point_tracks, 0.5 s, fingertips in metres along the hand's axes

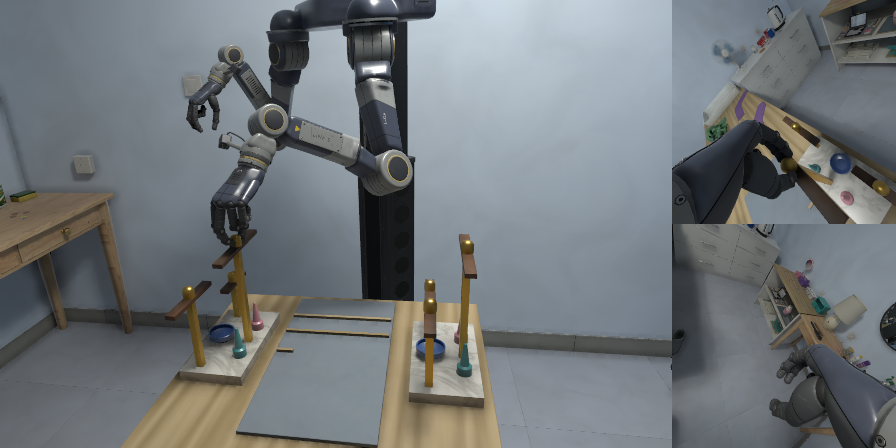R -407 -306 1517, 5 94 35, -84 23 -49, 30, tips 15 24 125, 24 70 126, 7 69 125, -10 40 66, -21 39 59. L -201 25 958, 5 94 34, 55 -31 77, 19, tips 15 -30 125, 24 -63 126, 6 -64 125, -10 -40 66, -21 -39 60. Base. Camera 605, -5 -94 -34
0: (200.0, 86.5, 1.476)
1: (213.5, 124.9, 1.529)
2: (197.9, 127.0, 1.505)
3 thumb: (0.015, 0.024, 0.125)
4 index: (0.024, 0.070, 0.126)
5 middle: (0.007, 0.069, 0.125)
6 ring: (-0.010, 0.040, 0.066)
7 little: (-0.021, 0.039, 0.059)
10: (226.0, 176.9, 0.917)
11: (240.7, 232.2, 0.973)
12: (226.7, 238.7, 0.943)
13 thumb: (0.015, -0.030, 0.125)
14 index: (0.024, -0.063, 0.126)
15 middle: (0.006, -0.064, 0.125)
16 ring: (-0.010, -0.040, 0.066)
17 little: (-0.021, -0.039, 0.060)
base: (0.000, 0.000, 0.000)

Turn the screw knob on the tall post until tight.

0: (199.9, 86.6, 1.476)
1: (213.4, 124.9, 1.530)
2: (197.8, 127.0, 1.505)
4 index: (0.023, 0.070, 0.126)
5 middle: (0.006, 0.069, 0.125)
7 little: (-0.022, 0.039, 0.060)
10: (225.8, 176.9, 0.917)
11: (237.3, 233.8, 0.966)
12: (230.1, 237.1, 0.951)
13 thumb: (0.017, -0.051, 0.117)
14 index: (0.022, -0.052, 0.123)
15 middle: (0.005, -0.053, 0.121)
16 ring: (-0.010, -0.040, 0.063)
17 little: (-0.021, -0.039, 0.057)
